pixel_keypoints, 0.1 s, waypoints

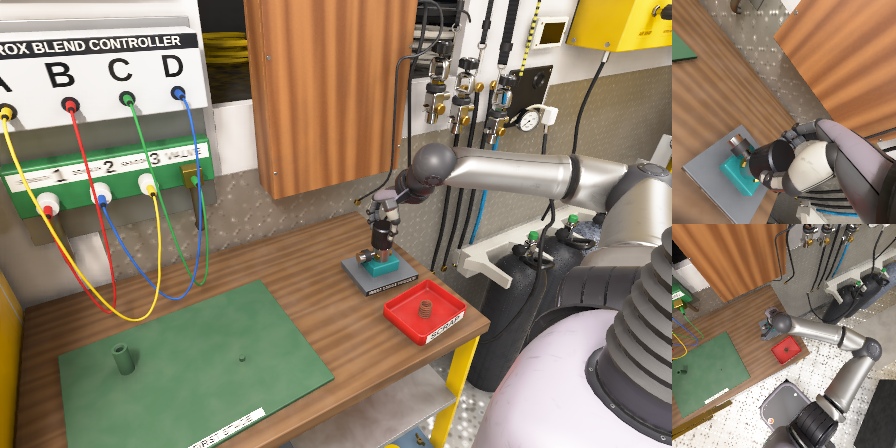R 96 12 798, -2 85 53, -51 -46 73, 37, tips 14 15 104, 20 65 105, 4 64 105, -8 34 48. Base. Camera 553, 3 -84 -54

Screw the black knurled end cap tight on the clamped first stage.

R552426498547516503546499496t501520495i498487497m501487496r500499501 B500500500
